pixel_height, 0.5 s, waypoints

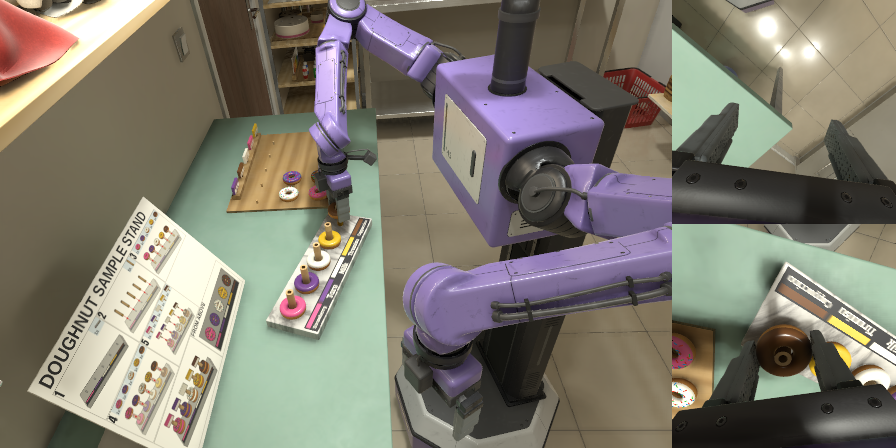R -62 705 878, 0 100 1, 36 1 -93, 56. L 82 609 321, 0 100 0, 51 0 -86, 94. Base. Camera 780, -6 65 76, 100 10 0

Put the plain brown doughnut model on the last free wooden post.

R340219038500500500492 L436397171 B500500500
